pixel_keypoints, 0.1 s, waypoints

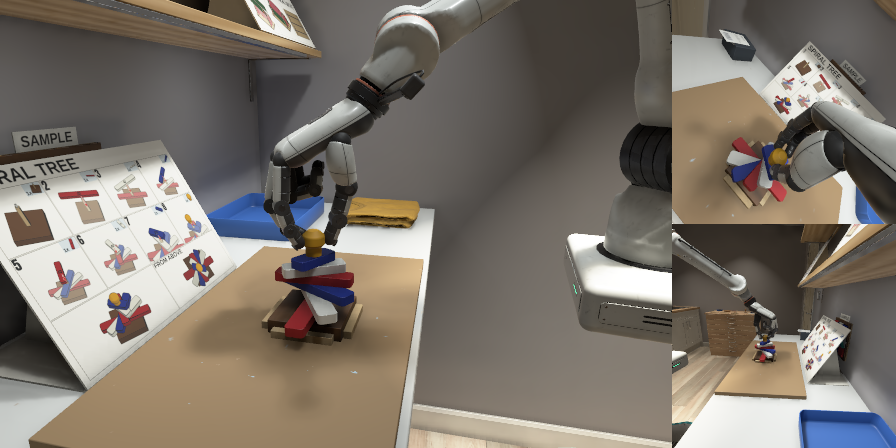R -34 13 661, 1 96 28, -100 3 -6, 23, tips 21 42 177, 34 88 179, 8 84 176, -14 59 87, -31 57 79. Base. Camera 354, 0 -96 -28

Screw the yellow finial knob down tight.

R475388499486512499468512501t508518495i493491497m497489498r500500500l500500500 B500500500
